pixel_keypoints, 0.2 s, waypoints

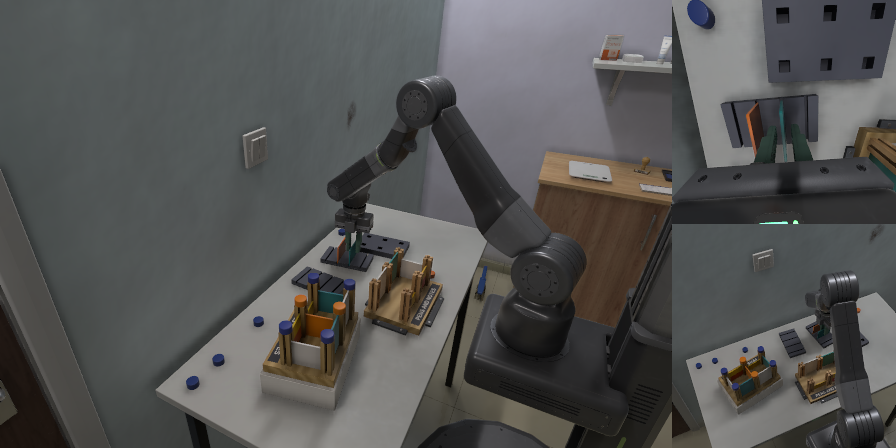R 55 74 1324, 0 88 47, 94 17 -30, 20. Base. Camera 747, 1 -88 -47

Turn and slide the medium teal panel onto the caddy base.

R517484501511533499521535502 B501500500
